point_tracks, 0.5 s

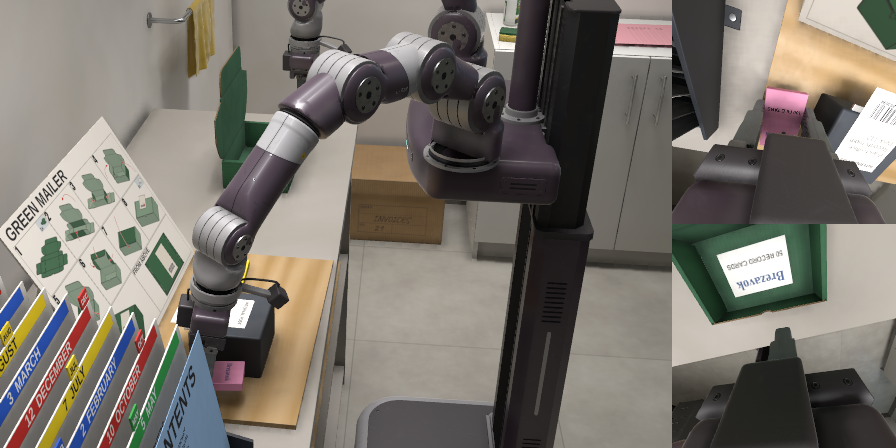R -70 -263 2010, -3 88 48, 15 -47 87, 0. L -189 207 1314, -19 85 49, -1 -50 87, 54. Base. Camera 881, 2 -88 -48
0: (304.1, 50.1, 1.952)
1: (302.4, 104.7, 2.001)
2: (304.0, 101.5, 2.018)
10: (212.8, 299.3, 1.255)
11: (205.5, 351.4, 1.346)
12: (199.6, 384.2, 1.281)
base: (0.000, 0.000, 0.000)

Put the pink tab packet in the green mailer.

0: (304.1, 50.1, 1.953)
1: (302.5, 104.7, 2.001)
2: (304.1, 101.5, 2.019)
10: (219.9, 229.3, 1.272)
11: (213.4, 290.6, 1.355)
12: (214.2, 316.3, 1.293)
